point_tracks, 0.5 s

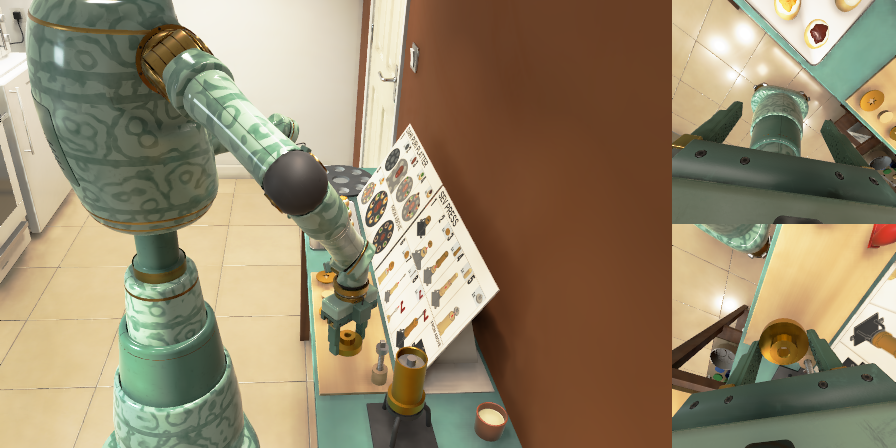R 24 239 1170, -4 87 50, 74 -31 59, 62. L -148 -55 1539, -5 86 51, 51 45 -73, 110. Base. Camera 881, 4 -86 -51
0: (349.4, 292.5, 1.111)
1: (331.5, 348.3, 1.146)
2: (360.8, 331.0, 1.195)
10: (280.1, 162.1, 1.479)
11: (291.3, 213.4, 1.492)
12: (269.9, 192.7, 1.587)
base: (0.000, 0.000, 0.000)

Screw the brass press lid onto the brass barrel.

0: (380.3, 267.1, 0.999)
1: (369.4, 332.4, 1.030)
2: (380.5, 308.8, 1.090)
10: (280.0, 162.0, 1.478)
11: (291.3, 213.2, 1.492)
12: (269.9, 192.7, 1.586)
